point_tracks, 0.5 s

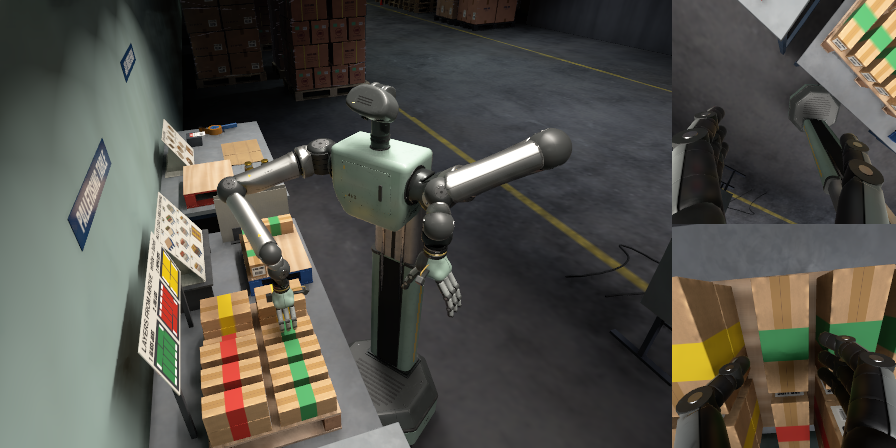R -185 347 1567, 4 83 55, 28 52 -80, 79, tips 0 -49 145, 23 47 147, 0 47 147, -23 47 147. L 257 196 1167, 3 83 55, -78 -32 53, 126, tips 0 76 145, 23 -74 147, 0 -74 147, -23 -74 147. Base. Camera 1364, -3 -84 -55
0: (281.3, 293.0, 1.501)
1: (282.3, 307.9, 1.607)
2: (287.4, 326.7, 1.527)
3: (0.000, -0.049, 0.145)
4: (0.023, 0.047, 0.147)
5: (0.000, 0.047, 0.147)
6: (-0.023, 0.047, 0.147)
10: (432.8, 260.2, 1.101)
11: (405.5, 284.0, 1.206)
12: (453.4, 305.9, 1.128)
13: (0.000, 0.076, 0.145)
14: (0.023, -0.074, 0.147)
15: (0.000, -0.074, 0.147)
16: (-0.023, -0.074, 0.147)
base: (0.000, 0.000, 0.000)

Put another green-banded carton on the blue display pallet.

0: (282.2, 299.2, 1.516)
1: (283.1, 313.5, 1.623)
2: (288.2, 332.6, 1.542)
3: (0.000, -0.050, 0.145)
10: (432.8, 260.2, 1.101)
11: (405.5, 283.9, 1.206)
12: (453.5, 305.8, 1.128)
